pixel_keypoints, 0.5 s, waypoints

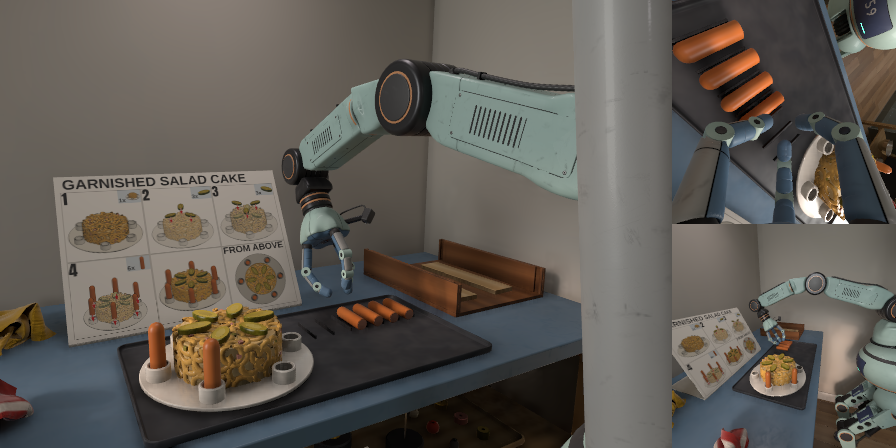R 7 112 890, 27 90 -34, -55 -15 -82, 30, tips 0 -23 147, 20 12 146, -20 12 146. Base. Camera 352, 1 -98 -19

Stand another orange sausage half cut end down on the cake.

R489511517513600515500598521t500500500i499499500m501499499 B500500500
